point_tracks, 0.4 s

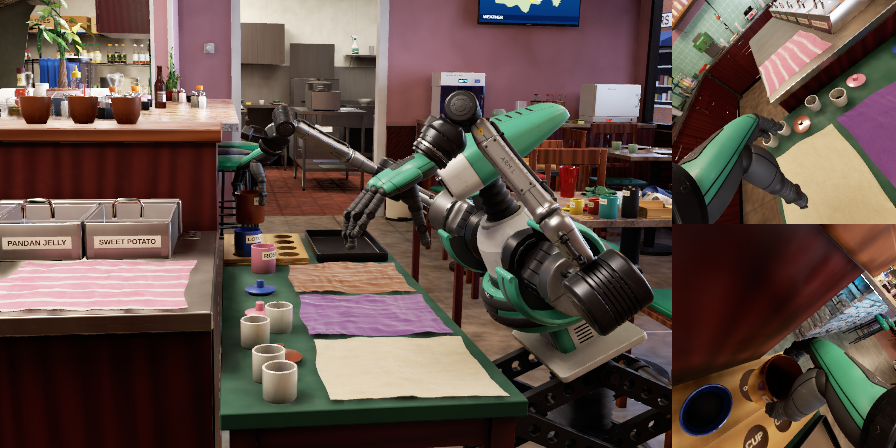R -214 -63 1935, -1 99 16, -74 -12 67, 63, tips 16 7 125, 24 86 125, 6 85 125, -10 43 56, -22 42 51. L 80 23 1182, -2 98 18, 99 0 14, 96, tips 15 12 123, 21 -106 124, 4 -106 125, -13 -107 122, -28 -104 102. Base. Camera 432, 2 -98 -18
0: (249.4, 149.7, 1.915)
1: (260.9, 199.3, 1.907)
2: (238.9, 196.1, 1.963)
3: (0.016, 0.007, 0.125)
4: (0.024, 0.086, 0.125)
5: (0.006, 0.085, 0.125)
6: (-0.010, 0.043, 0.056)
7: (-0.022, 0.042, 0.051)
10: (389.7, 159.9, 1.160)
11: (424.0, 238.0, 1.190)
12: (349.6, 238.5, 1.174)
13: (0.015, 0.012, 0.123)
14: (0.021, -0.106, 0.124)
15: (0.004, -0.106, 0.125)
16: (-0.013, -0.107, 0.122)
17: (-0.028, -0.104, 0.102)
base: (0.000, 0.000, 0.000)

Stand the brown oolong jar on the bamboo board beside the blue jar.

0: (247.2, 164.4, 1.926)
1: (256.2, 213.7, 1.923)
2: (238.2, 210.5, 1.969)
3: (0.017, 0.030, 0.123)
4: (0.023, 0.073, 0.124)
5: (0.006, 0.074, 0.123)
7: (-0.021, 0.041, 0.051)
10: (389.8, 160.2, 1.160)
11: (424.1, 238.2, 1.189)
12: (349.7, 238.7, 1.174)
